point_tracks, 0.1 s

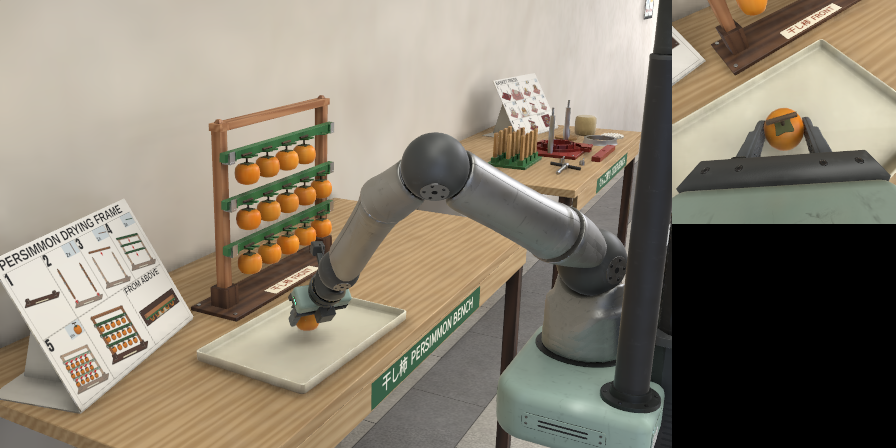R -60 193 1638, -29 49 82, 91 -13 40, 51. Base. Camera 714, 0 -96 -29
0: (322.6, 292.0, 1.539)
1: (290.1, 319.4, 1.623)
2: (322.0, 313.2, 1.652)
base: (0.000, 0.000, 0.000)

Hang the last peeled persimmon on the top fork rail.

0: (323.2, 269.2, 1.535)
1: (290.8, 297.7, 1.619)
2: (322.0, 292.0, 1.648)
